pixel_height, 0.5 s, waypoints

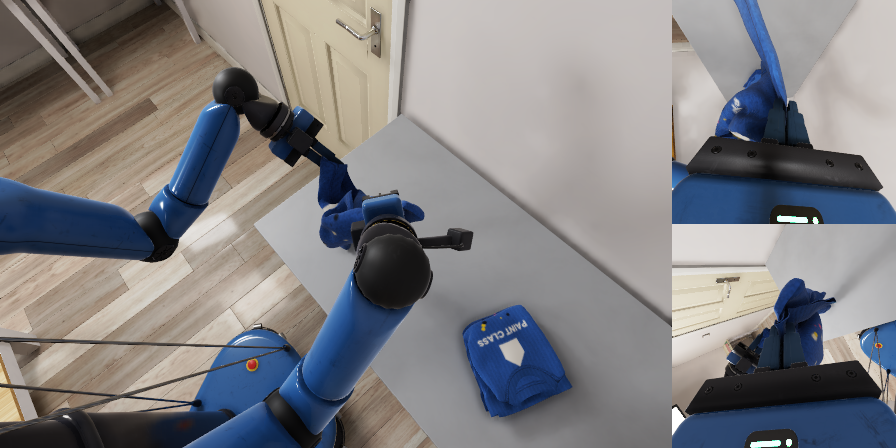R 25 536 279, 1 73 69, 16 68 -72, 8. L -61 618 427, 68 70 -24, 65 -42 64, 7. Base. Camera 985, -8 90 44, 100 9 0

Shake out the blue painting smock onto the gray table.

R392230412498520532497 L335147412526488511499 B500500500
